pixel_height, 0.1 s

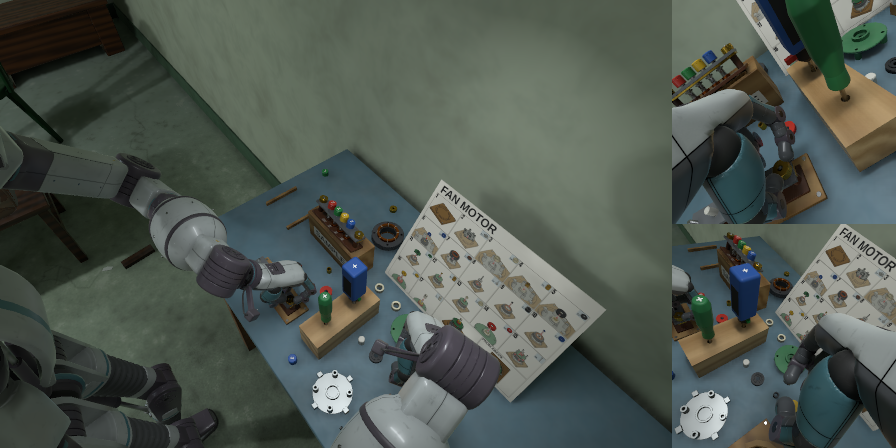R 101 798 298, -29 95 -10, 31 20 93, 8, tips 24 38 133, 26 78 136, 9 54 92. L -130 949 510, 0 100 1, -80 1 -60, 0, tips 13 -43 133, 37 -70 135, 9 -56 87. Base. Camera 999, -1 79 62, 100 2 0

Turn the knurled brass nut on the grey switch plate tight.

R397360201t500499500i500500500m500500499 L289299049500500500502t496502500i503498500m500500500 B500500500
